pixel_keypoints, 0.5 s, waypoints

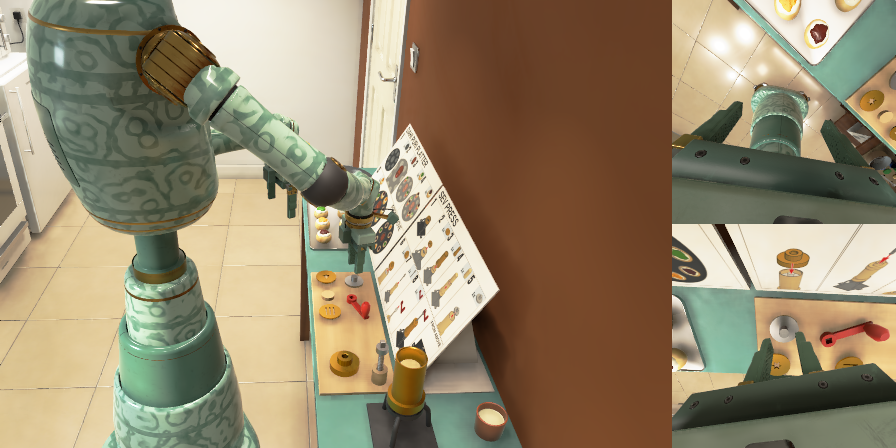R 49 101 1442, -5 86 51, 35 49 -80, 32. L -148 -55 1540, -4 86 51, 51 45 -73, 110. Base. Camera 881, 4 -86 -51

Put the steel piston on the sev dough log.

R520515512 L444408500 B500500500
